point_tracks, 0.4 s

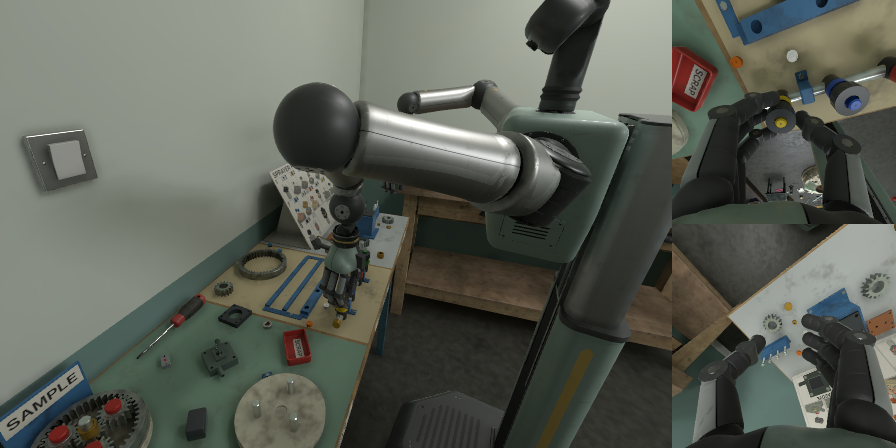R 235 -141 1233, -2 90 43, -74 27 -61, 43, tips 0 -31 145, 23 28 146, 0 29 147, -23 29 146. L 18 175 768, -2 91 41, 65 -30 70, 29, tips 0 21 145, 23 -14 146, 0 -26 147, -23 -14 146. Base. Camera 553, 3 -91 -42
0: (398.3, 156.4, 1.182)
1: (399.9, 185.3, 1.252)
2: (389.9, 188.5, 1.214)
3: (0.000, -0.031, 0.145)
4: (0.023, 0.028, 0.146)
5: (0.000, 0.029, 0.147)
6: (-0.023, 0.029, 0.146)
10: (344.1, 251.8, 0.718)
11: (348.5, 290.4, 0.785)
12: (335.8, 299.5, 0.751)
13: (0.000, 0.021, 0.145)
14: (0.023, -0.014, 0.146)
15: (0.000, -0.026, 0.147)
16: (-0.023, -0.014, 0.146)
base: (0.000, 0.000, 0.000)

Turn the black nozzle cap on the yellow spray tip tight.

4: (0.023, 0.029, 0.146)
5: (0.000, 0.029, 0.146)
10: (344.2, 252.3, 0.717)
11: (349.4, 294.9, 0.769)
12: (335.5, 295.8, 0.764)
13: (0.000, 0.020, 0.144)
14: (0.023, -0.016, 0.146)
15: (0.000, -0.019, 0.145)
16: (-0.023, -0.016, 0.146)
